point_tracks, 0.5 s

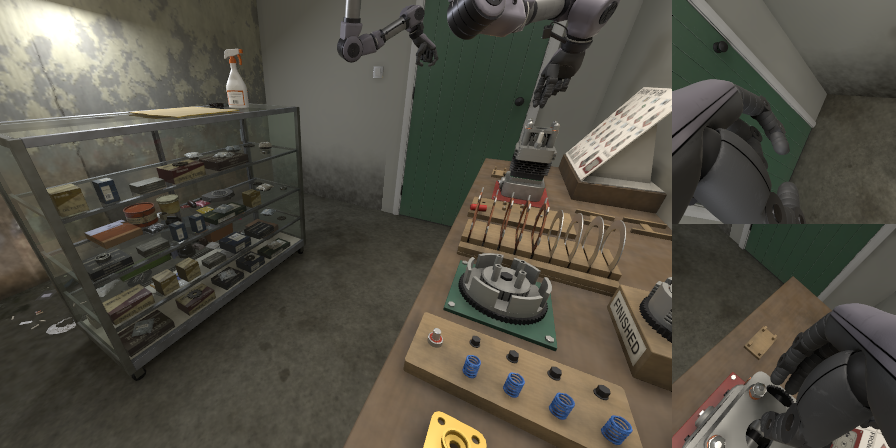R 611 -364 833, -16 93 32, 34 -25 91, 24, tips 15 27 124, 22 66 125, 5 67 126, -11 40 66, -27 38 60. L 426 -750 1340, -1 89 46, -94 14 -30, 13, tips 15 -27 109, 23 -66 110, 5 -43 74, -11 -40 66, -27 -37 59. Base. Camera 1143, 1 -89 -46
0: (556.9, 55.5, 0.795)
1: (542.9, 99.7, 0.813)
2: (538.0, 101.9, 0.854)
3: (0.015, 0.027, 0.124)
4: (0.022, 0.066, 0.125)
5: (0.005, 0.067, 0.126)
6: (-0.011, 0.040, 0.066)
7: (-0.027, 0.038, 0.060)
10: (428.1, 36.2, 1.285)
11: (421.1, 66.1, 1.335)
12: (426.9, 66.2, 1.344)
13: (0.015, -0.027, 0.109)
14: (0.023, -0.066, 0.110)
15: (0.005, -0.043, 0.074)
16: (-0.011, -0.040, 0.066)
17: (-0.027, -0.037, 0.059)
base: (0.000, 0.000, 0.000)

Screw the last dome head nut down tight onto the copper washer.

0: (547.8, 61.6, 0.802)
1: (538.7, 107.4, 0.834)
2: (529.2, 106.5, 0.874)
4: (0.023, 0.066, 0.125)
5: (0.005, 0.067, 0.125)
7: (-0.027, 0.038, 0.059)
10: (428.1, 36.2, 1.285)
11: (421.0, 66.1, 1.335)
12: (426.9, 66.2, 1.345)
13: (0.015, -0.027, 0.108)
16: (-0.012, -0.040, 0.065)
17: (-0.027, -0.038, 0.059)
